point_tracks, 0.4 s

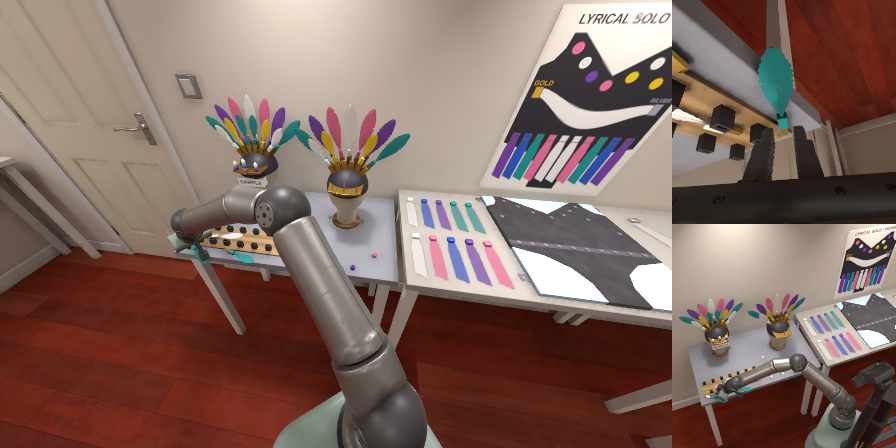R -506 71 790, -47 34 82, -66 48 -58, 19. Base. Head -27 40. Camera 612, 0 -77 -64
0: (189.4, 232.7, 0.692)
1: (197.2, 240.1, 0.801)
2: (185.9, 246.0, 0.779)
base: (0.000, 0.000, 0.000)
head: (-0.472, 0.697)

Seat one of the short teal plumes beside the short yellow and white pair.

0: (191.5, 237.0, 0.716)
1: (197.8, 242.7, 0.825)
2: (186.8, 248.5, 0.802)
